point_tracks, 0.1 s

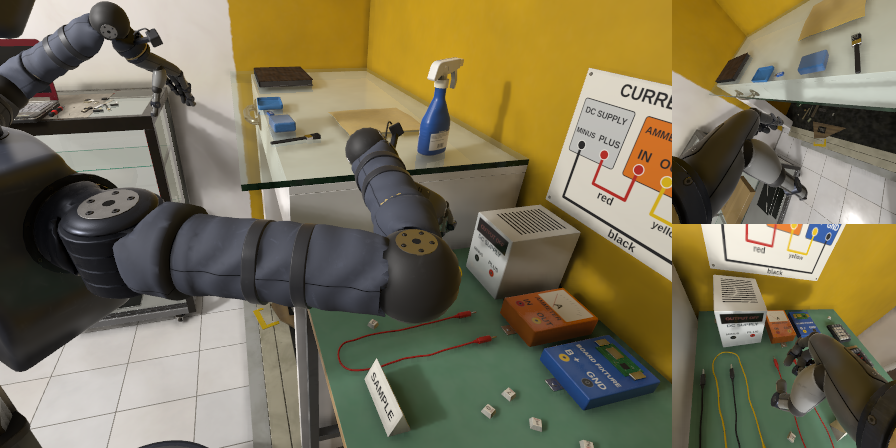R 176 17 768, 12 66 74, 91 23 -34, 12, tips 17 27 107, 18 65 108, 6 43 74, -10 40 66, -21 39 59. L -410 -297 980, -2 86 52, -47 45 -76, 96, tips 15 12 123, 21 -106 124, 4 -106 125, -13 -107 122, -28 -104 102. Camera 599, 2 -86 -52
0: (427.7, 187.5, 0.679)
1: (416.0, 229.6, 0.774)
2: (432.0, 233.4, 0.763)
3: (0.017, 0.027, 0.107)
4: (0.018, 0.065, 0.108)
5: (0.006, 0.043, 0.074)
6: (-0.010, 0.040, 0.066)
7: (-0.021, 0.039, 0.059)
10: (162.5, 54.1, 0.917)
11: (153.8, 110.8, 0.935)
12: (189.9, 100.6, 1.024)
13: (0.015, 0.012, 0.123)
14: (0.021, -0.106, 0.124)
15: (0.004, -0.106, 0.125)
16: (-0.013, -0.107, 0.122)
17: (-0.028, -0.104, 0.102)

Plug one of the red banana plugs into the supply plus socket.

0: (434.3, 208.8, 0.688)
1: (430.1, 246.4, 0.784)
2: (443.7, 251.9, 0.768)
3: (0.017, 0.029, 0.107)
4: (0.017, 0.065, 0.108)
5: (0.006, 0.044, 0.074)
10: (162.5, 54.1, 0.918)
11: (153.7, 110.8, 0.936)
12: (189.9, 100.6, 1.024)
